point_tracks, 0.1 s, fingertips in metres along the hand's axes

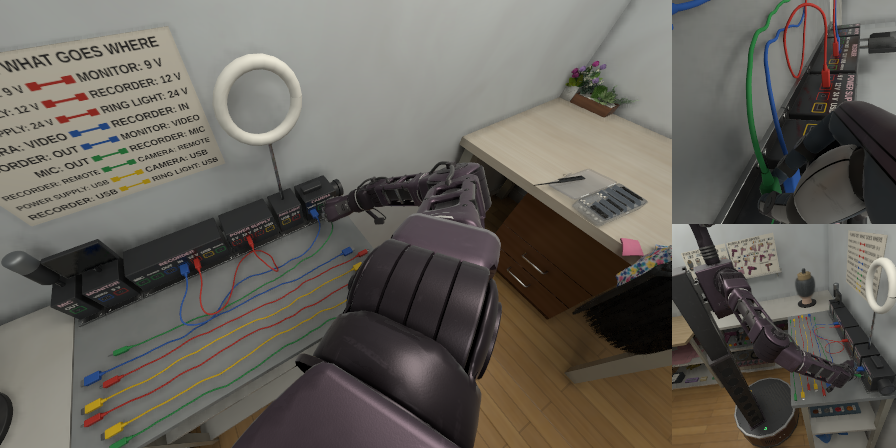R -23 -26 830, -35 4 94, -86 39 -34, 2, tips 12 29 105, 14 49 106, 5 37 56, -9 35 49, -18 34 45. Base. Head -59 52. Camera 697, 0 -61 -79
0: (341.9, 211.4, 0.718)
1: (330.7, 213.4, 0.834)
2: (324.8, 216.0, 0.827)
3 thumb: (0.012, 0.029, 0.105)
4 index: (0.014, 0.049, 0.106)
5 middle: (0.005, 0.037, 0.056)
6 ring: (-0.009, 0.035, 0.049)
7 little: (-0.018, 0.034, 0.045)
base: (0.000, 0.000, 0.000)
head: (-1.038, 0.908)

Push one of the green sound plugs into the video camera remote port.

0: (341.7, 210.0, 0.720)
1: (330.0, 212.7, 0.835)
2: (324.5, 215.2, 0.828)
3 thumb: (0.013, 0.037, 0.102)
4 index: (0.015, 0.041, 0.104)
6 ring: (-0.009, 0.036, 0.049)
7 little: (-0.017, 0.034, 0.045)
